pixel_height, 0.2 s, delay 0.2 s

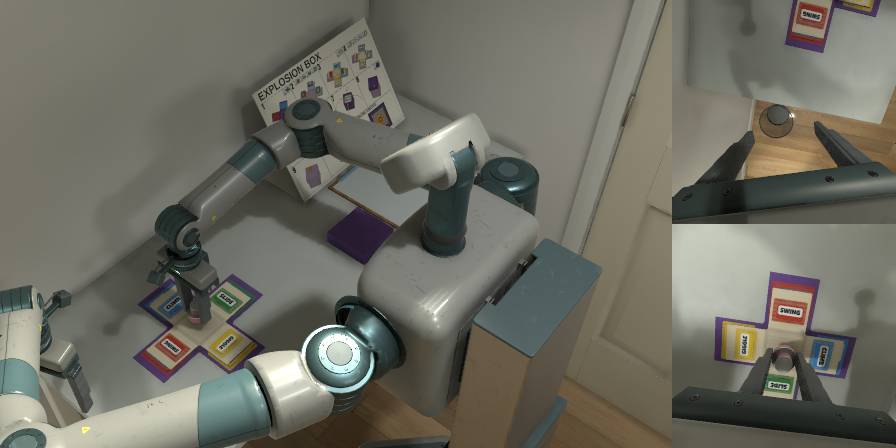R -299 1380 1043, 1 100 0, -77 1 64, 42. L -519 1312 798, 0 100 0, 94 0 -34, 110. Base. Camera 1431, 0 73 68, 100 0 0

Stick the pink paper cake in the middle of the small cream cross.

R195313043500500501494 L057394120 B500500500
